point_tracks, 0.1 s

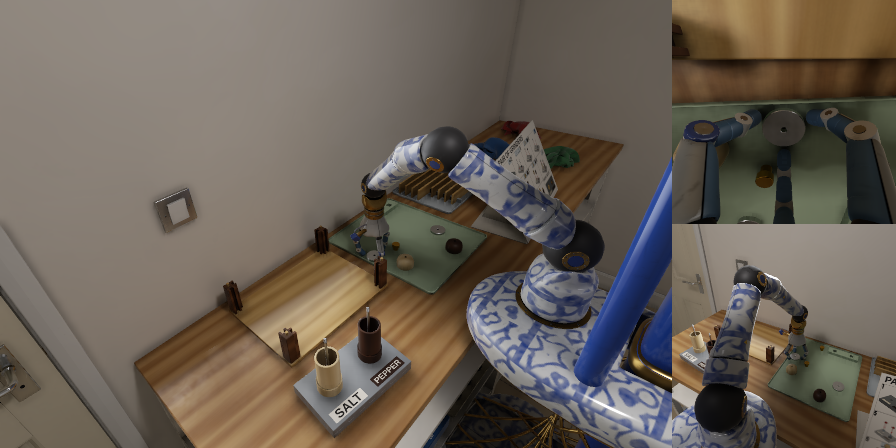R 126 95 1255, 6 82 56, -26 -53 81, 58, tips 0 -38 146, 32 18 147, -32 19 146. Base. Camera 812, -6 -82 -56
0: (373.3, 221.6, 1.187)
1: (377.9, 259.4, 1.223)
2: (369.6, 245.1, 1.287)
3: (0.000, -0.038, 0.146)
4: (0.032, 0.018, 0.147)
5: (-0.032, 0.019, 0.146)
base: (0.000, 0.000, 0.000)

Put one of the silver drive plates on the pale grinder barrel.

0: (373.3, 221.4, 1.187)
1: (377.5, 258.5, 1.226)
2: (369.9, 245.5, 1.283)
3: (0.000, -0.034, 0.146)
4: (0.028, 0.016, 0.147)
5: (-0.029, 0.017, 0.146)
